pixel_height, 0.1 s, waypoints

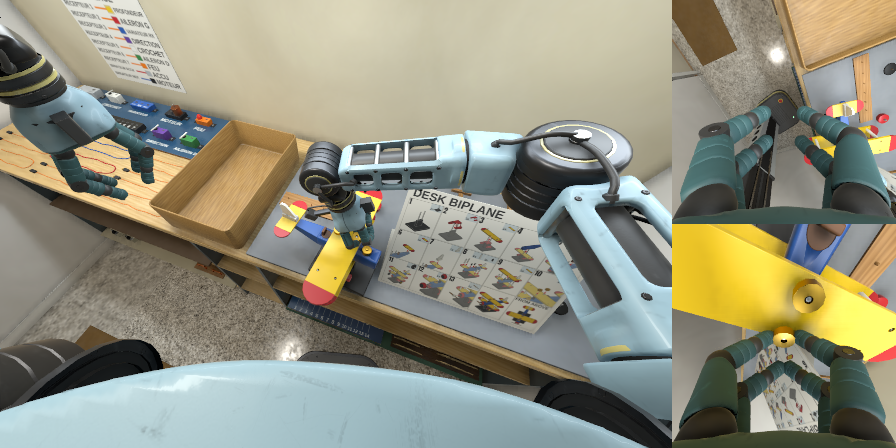R 64 481 278, 39 92 -3, 6 1 100, 17, tips 19 -17 130, 19 17 131, -19 6 127, -19 -6 127. L -330 276 263, 0 100 0, 66 0 75, 26, tips 19 21 131, 19 -21 131, -19 -21 131, -19 21 131. Base. Head 5 57. Camera 692, 0 84 54, 100 0 0

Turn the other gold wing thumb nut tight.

R360237211500597500486t500514494i500477489m500489495r500511495 L127177416500500500501t500500500i500499500m500501500r500500500 B500500500 E498500
